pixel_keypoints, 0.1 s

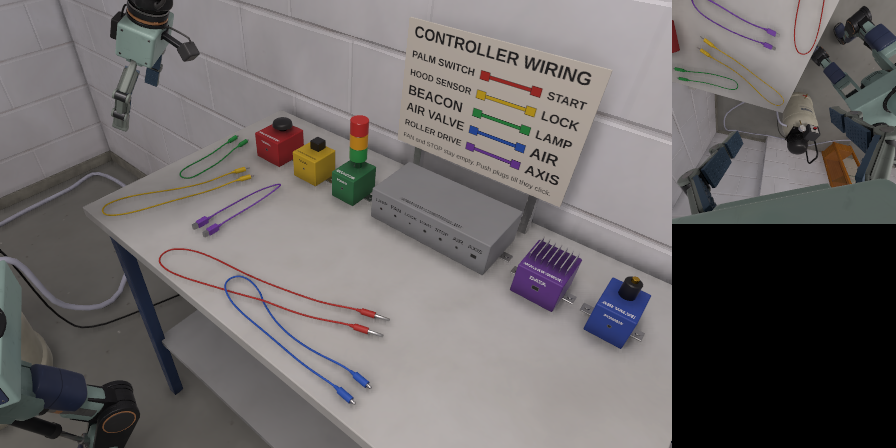R -373 -224 922, -38 61 70, -11 72 -68, 138. Base. Camera 755, 0 -76 -65

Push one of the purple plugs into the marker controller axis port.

R323254535343314530287360523
